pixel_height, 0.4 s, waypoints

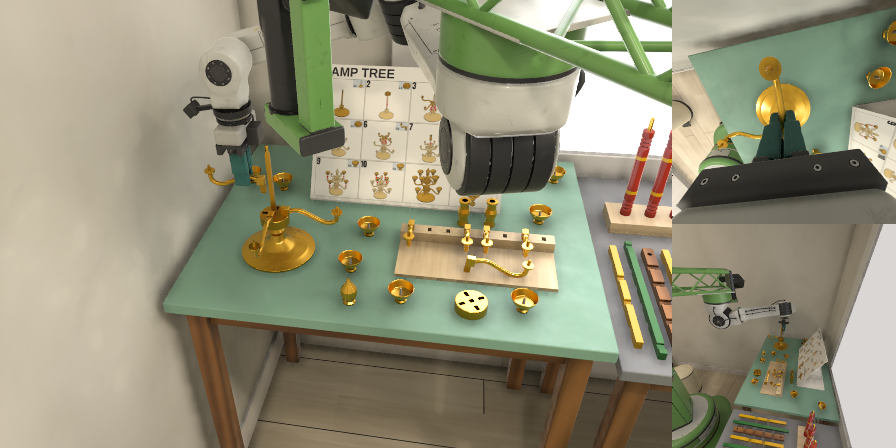R -201 602 992, 1 100 0, 20 0 98, 9. Base. Camera 765, -2 59 81, 100 4 0

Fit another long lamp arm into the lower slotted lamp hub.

R244192133500500501491 B500500500
